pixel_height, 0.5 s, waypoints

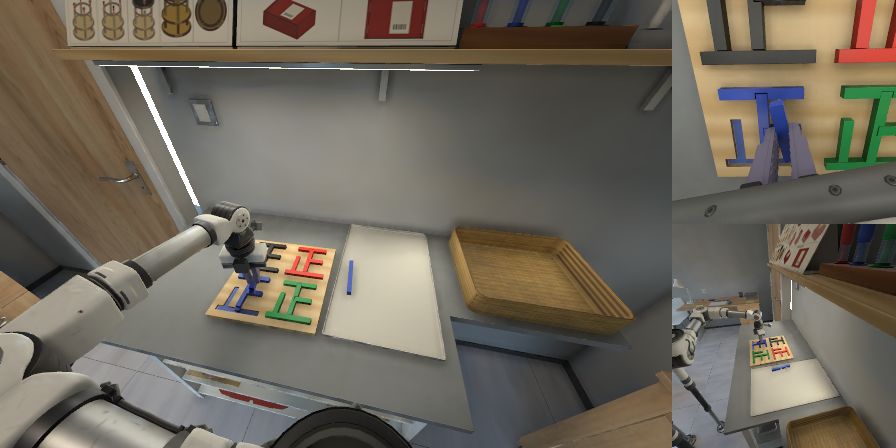R -242 529 418, 0 100 1, 100 0 4, 13. Base. Head 3 38. Camera 600, 0 62 79, 100 0 0

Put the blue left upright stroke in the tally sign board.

R227288055500524501487 B500500500
